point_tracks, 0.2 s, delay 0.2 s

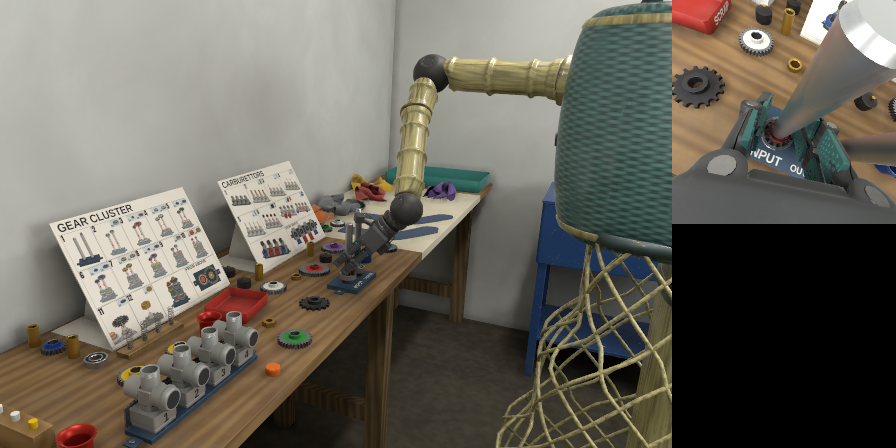R 28 106 1530, -68 62 38, 28 -26 92, 40. Base. Camera 601, 2 -96 -28
0: (375.6, 234.3, 1.485)
1: (342.2, 264.5, 1.503)
2: (347.8, 257.4, 1.558)
base: (0.000, 0.000, 0.000)

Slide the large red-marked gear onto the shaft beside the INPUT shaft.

0: (376.2, 219.1, 1.472)
1: (342.5, 249.7, 1.490)
2: (348.2, 243.1, 1.546)
